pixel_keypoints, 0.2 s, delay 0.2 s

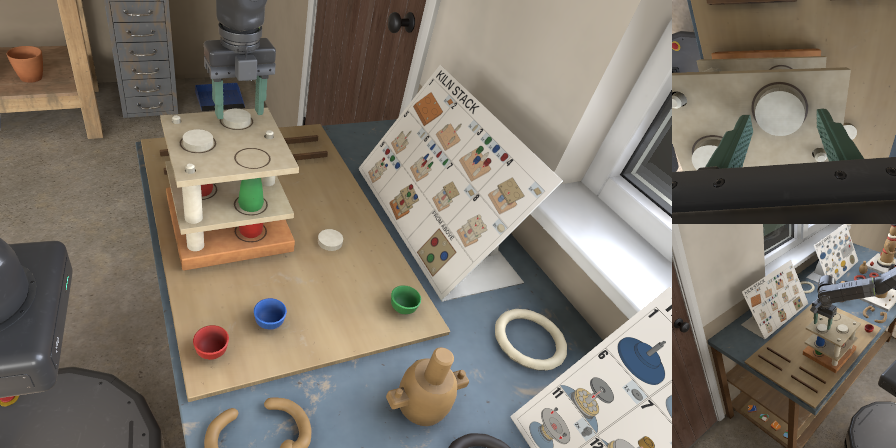R -174 -208 933, -13 74 66, 91 -18 38, 63. Base. Camera 724, 13 -74 -66

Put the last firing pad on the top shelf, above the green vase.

R447239467421341469465334470 B500500500
